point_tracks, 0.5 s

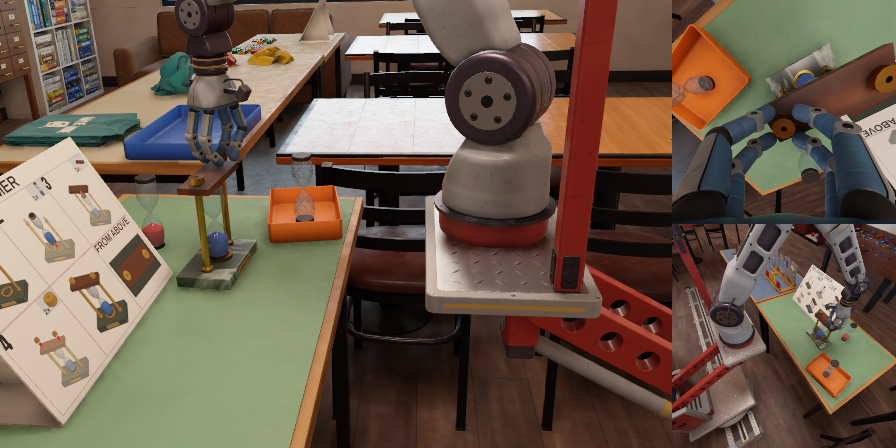R -215 -128 1221, 3 92 39, -60 33 -73, 18, tips 19 -17 146, 18 17 146, -18 17 147, -18 -17 147. Base. Camera 1337, -3 -92 -39
0: (211.7, 88.6, 1.175)
1: (225.5, 151.2, 1.235)
2: (210.6, 156.3, 1.208)
3: (0.019, -0.017, 0.146)
4: (0.018, 0.017, 0.146)
5: (-0.018, 0.017, 0.147)
6: (-0.018, -0.017, 0.147)
base: (0.000, 0.000, 0.000)

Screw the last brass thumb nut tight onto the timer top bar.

0: (211.3, 88.7, 1.175)
1: (215.9, 152.4, 1.230)
2: (220.7, 155.0, 1.213)
3: (0.019, -0.007, 0.146)
4: (0.018, 0.010, 0.146)
5: (-0.018, 0.008, 0.147)
6: (-0.018, -0.007, 0.147)
